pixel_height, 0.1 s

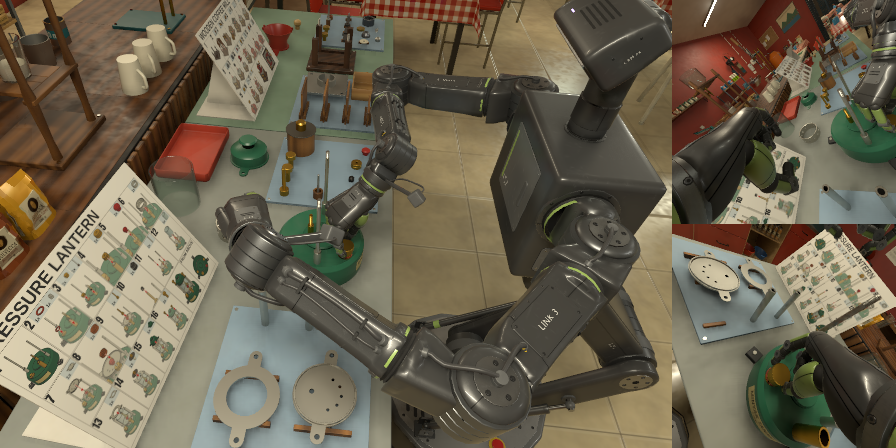R 57 717 654, -2 100 0, -86 -2 -50, 6, tips -2 32 124, 32 61 125, 7 45 70, -10 41 62, -21 40 56. L -106 563 526, -10 93 36, 29 37 -88, 28, tips 16 -17 107, 16 -76 108, 6 -44 74, -10 -40 66, -21 -39 59. Base. Camera 808, 4 71 71, 100 -5 0

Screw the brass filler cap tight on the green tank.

R345244092500500500494t512506499i492492497m500500500r500500500l500500500 L255236245500500500501t500500500m500500499l499500500 B500500500
